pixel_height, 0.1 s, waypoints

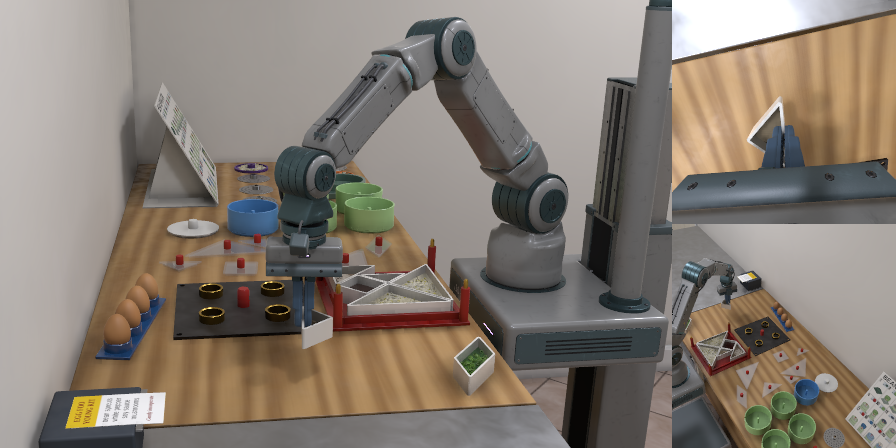R -40 511 1170, -1 100 0, -100 -1 -4, 2. Base. Camera 609, 1 30 96, 100 -2 0

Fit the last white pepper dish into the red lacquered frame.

R317277129500502499498 B500500499
